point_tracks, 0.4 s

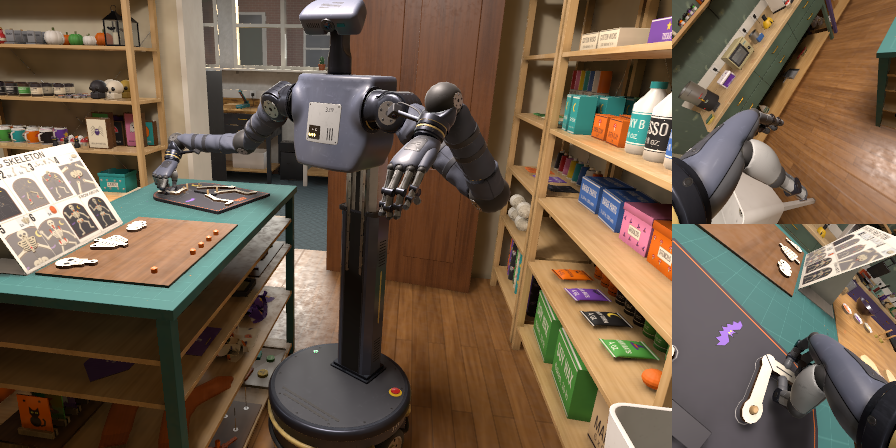R -659 -115 1878, -2 95 30, -28 29 -92, 4, tips 18 33 107, 18 59 108, 7 45 63, -10 42 56, -22 41 51. L 129 -38 932, -3 95 32, 64 -23 74, 96, tips 15 12 123, 21 -106 124, 4 -106 125, -13 -107 122, -28 -104 102. Base. Camera 1382, 3 -95 -32
0: (165.8, 163.8, 1.841)
1: (170.3, 193.2, 1.889)
2: (166.6, 194.6, 1.867)
3: (0.018, 0.033, 0.107)
4: (0.018, 0.059, 0.108)
5: (0.007, 0.045, 0.063)
6: (-0.010, 0.042, 0.056)
7: (-0.022, 0.041, 0.051)
10: (405.3, 142.7, 0.894)
11: (416.0, 198.3, 0.974)
12: (384.3, 210.0, 0.889)
13: (0.015, 0.012, 0.123)
14: (0.021, -0.106, 0.124)
15: (0.004, -0.106, 0.125)
16: (-0.013, -0.107, 0.122)
17: (-0.028, -0.104, 0.102)
base: (0.000, 0.000, 0.000)

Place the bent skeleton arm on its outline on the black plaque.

0: (166.0, 166.8, 1.845)
1: (170.2, 196.1, 1.891)
2: (167.1, 197.3, 1.872)
3: (0.019, 0.039, 0.104)
4: (0.020, 0.051, 0.103)
5: (0.007, 0.044, 0.064)
7: (-0.021, 0.041, 0.051)
10: (405.3, 142.7, 0.894)
11: (416.0, 198.3, 0.974)
12: (384.3, 210.1, 0.889)
